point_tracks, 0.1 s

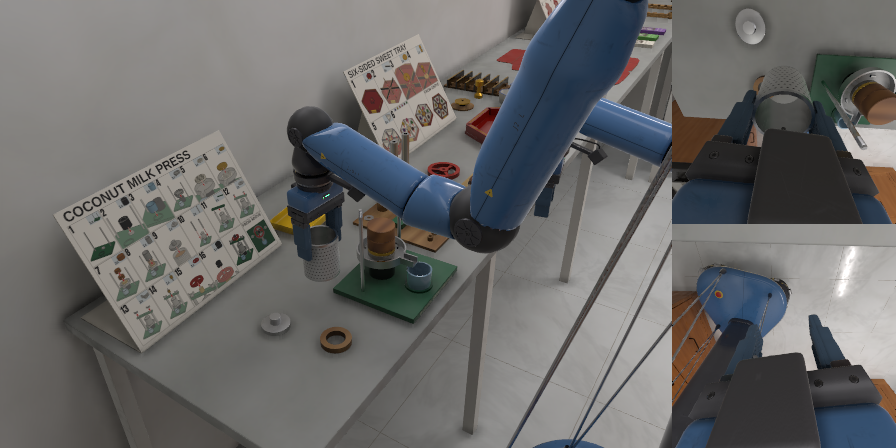R 443 -45 1260, 5 84 54, 41 -51 76, 61. L -30 34 1081, 5 84 54, 67 -43 60, 68. Base. Camera 788, -6 -84 -54
0: (551.4, 150.8, 1.196)
1: (540.4, 211.2, 1.230)
2: (545.9, 192.9, 1.291)
10: (313.9, 184.4, 1.016)
11: (334.8, 231.3, 1.107)
12: (301.8, 253.0, 1.054)
base: (0.000, 0.000, 0.000)

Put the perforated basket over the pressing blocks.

0: (550.4, 150.7, 1.197)
1: (539.6, 211.2, 1.231)
2: (545.2, 192.9, 1.292)
10: (313.5, 182.5, 1.018)
11: (332.0, 230.8, 1.106)
12: (303.9, 249.3, 1.061)
base: (0.001, 0.000, 0.000)
